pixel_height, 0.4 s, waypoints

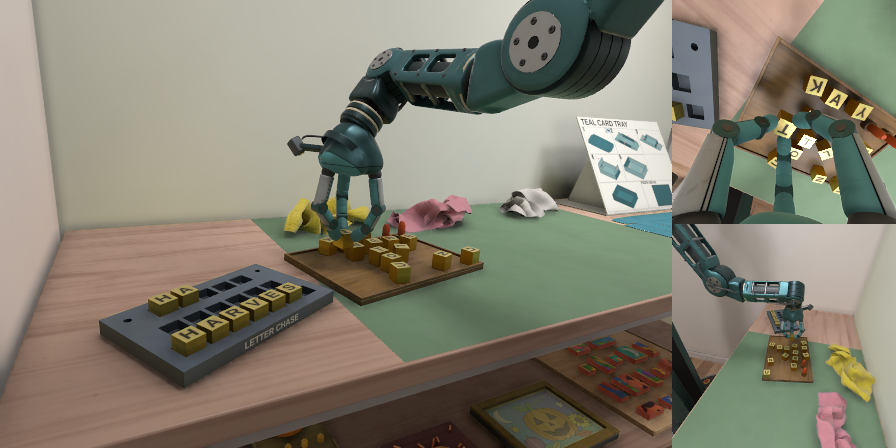R 24 181 630, -2 100 2, 79 0 61, 21, tips 0 -17 151, 18 10 152, -16 9 152. Camera 248, 1 26 96, 100 -6 0

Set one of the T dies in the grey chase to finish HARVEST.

R343220083511468506486t500506497i487494494m512495494
